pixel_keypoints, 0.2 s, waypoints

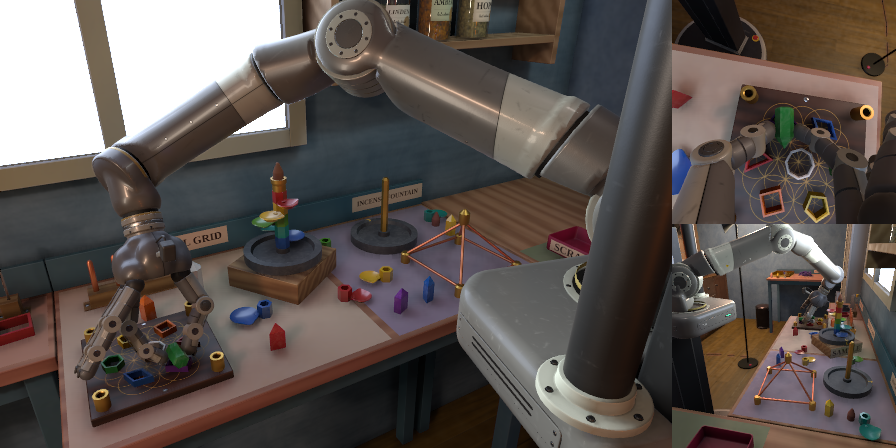R -246 185 745, 25 97 -4, -82 20 -53, 19, tips 0 -22 175, 30 121 161, 0 21 177, -30 121 160. Camera 519, -1 -91 -42

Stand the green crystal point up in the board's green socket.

R319565499345675494330683505t500506498i500492506m500490497r500492506
